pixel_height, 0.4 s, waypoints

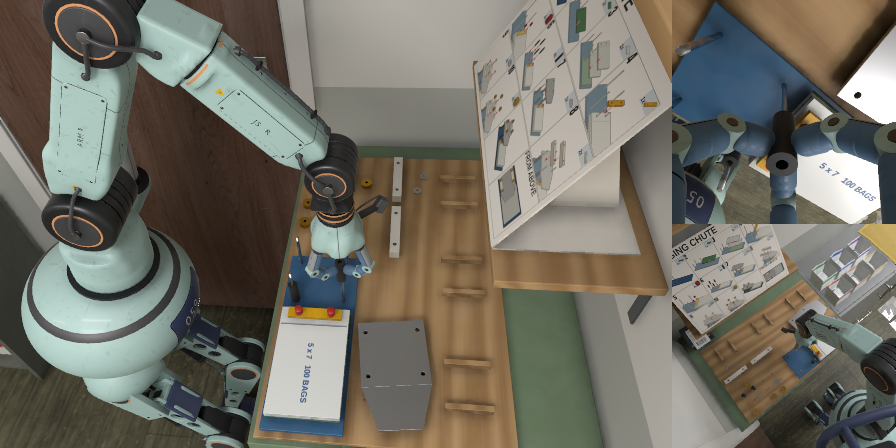R -43 806 581, -1 100 0, 7 0 -100, 13, tips 0 -15 132, 13 7 132, -12 6 132. Base. Camera 932, -5 76 65, 100 6 0

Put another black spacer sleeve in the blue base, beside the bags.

R339271119500500500487t500504497i494497496m506496495 B500500500
